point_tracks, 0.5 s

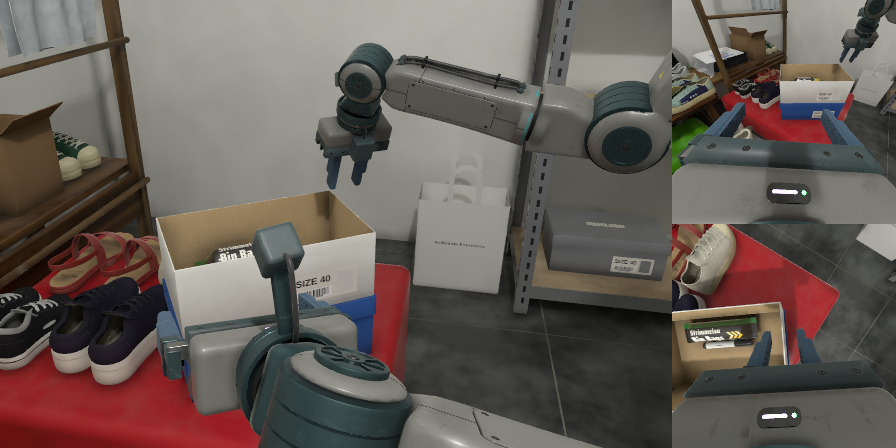R 14 -78 1000, -15 68 71, 92 -17 35, 36. L -81 79 492, -38 -14 91, 92 -8 37, 110. Camera 638, 0 -90 -43
0: (355.4, 121.3, 0.914)
1: (328.4, 180.0, 0.990)
2: (358.0, 175.5, 1.010)
10: (281.6, 368.1, 0.382)
11: (311.5, 306.0, 0.516)
12: (159.8, 327.1, 0.468)

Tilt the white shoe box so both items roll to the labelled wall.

0: (349.6, 139.6, 0.939)
1: (323.7, 195.5, 1.015)
2: (352.7, 190.8, 1.034)
10: (281.6, 368.3, 0.382)
11: (311.5, 306.1, 0.516)
12: (159.8, 327.1, 0.468)
